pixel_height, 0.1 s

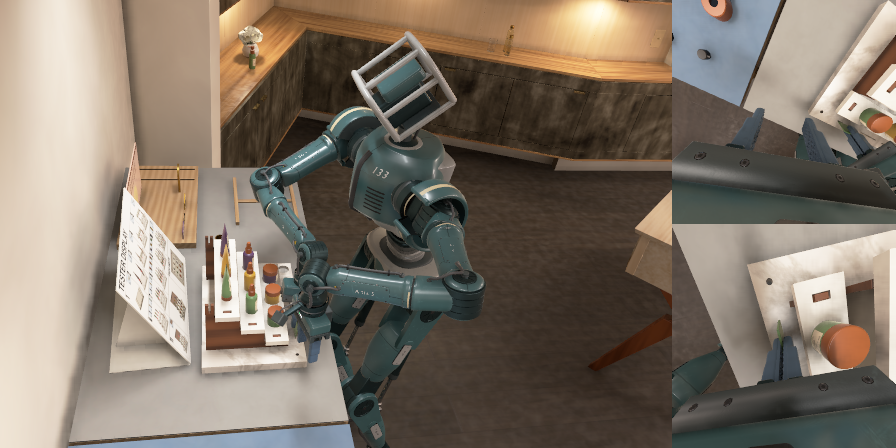R 12 1156 1173, -13 97 -19, -98 -16 -15, 2. L 41 1039 978, 0 100 0, -41 0 91, 54. Base. Camera 1188, 6 58 82, 99 -10 0

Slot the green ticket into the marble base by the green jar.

R297322030500499496498 L306346149 B500500500
